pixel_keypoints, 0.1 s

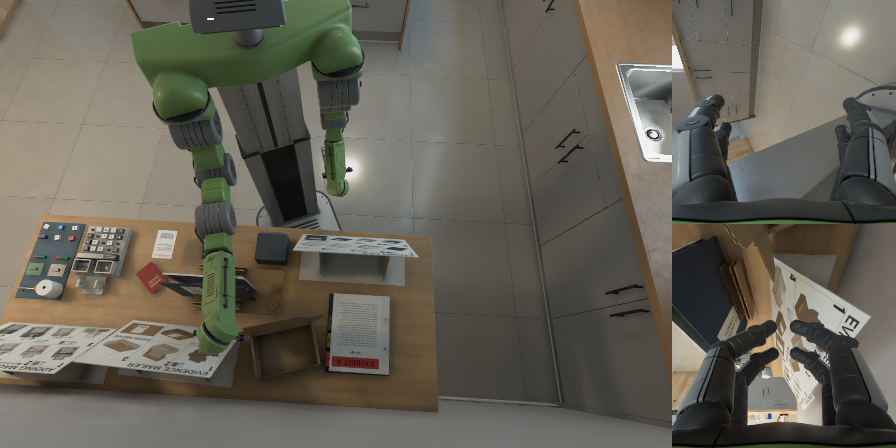R -373 337 1072, -37 32 87, -6 93 -37, 14, tips 19 -15 147, 18 15 146, -18 14 146, -18 -14 147. L -32 -292 1725, -15 -54 83, 17 81 56, 126, tips 19 74 147, 18 -74 146, -18 -74 147, -18 74 147. Base. Camera 2199, 0 -36 -93

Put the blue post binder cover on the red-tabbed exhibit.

R378665500376657502374679499t500500500i500500500m500500500r500500500 L496424500t500500500i500500500m500500500r500500500 B496502500
